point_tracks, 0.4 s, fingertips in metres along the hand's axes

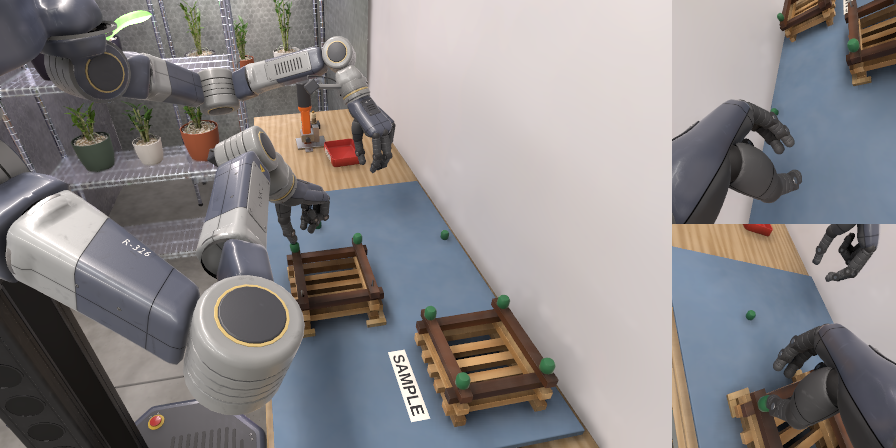R -67 13 790, 2 81 58, 57 -49 66, 27, tips 14 25 124, 24 68 125, 6 68 125, -10 40 66, -21 39 59. L 74 -138 943, 2 81 58, -65 -43 63, 27, tips 15 -26 125, 24 -68 125, 7 -67 125, -10 -40 66, -21 -39 60. Base. Camera 586, -3 -81 -58
0: (294.3, 173.5, 0.720)
1: (291.3, 236.2, 0.775)
2: (307.2, 223.6, 0.806)
3 thumb: (0.014, 0.025, 0.124)
4 index: (0.024, 0.068, 0.125)
5 middle: (0.006, 0.068, 0.125)
6 ring: (-0.010, 0.040, 0.066)
7 little: (-0.021, 0.039, 0.059)
10: (369.4, 109.3, 0.873)
11: (360.9, 157.9, 0.957)
12: (375.4, 164.9, 0.928)
13 thumb: (0.015, -0.026, 0.125)
14 index: (0.024, -0.068, 0.125)
15 middle: (0.007, -0.067, 0.125)
16 ring: (-0.010, -0.040, 0.066)
17 little: (-0.021, -0.039, 0.060)
base: (0.000, 0.000, 0.000)

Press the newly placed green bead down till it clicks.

0: (296.0, 183.2, 0.730)
1: (293.1, 244.5, 0.784)
2: (308.6, 231.9, 0.815)
3 thumb: (0.015, 0.026, 0.125)
10: (370.3, 109.7, 0.874)
11: (361.7, 158.2, 0.958)
12: (376.2, 165.3, 0.929)
15 middle: (0.007, -0.068, 0.125)
17 little: (-0.021, -0.040, 0.059)
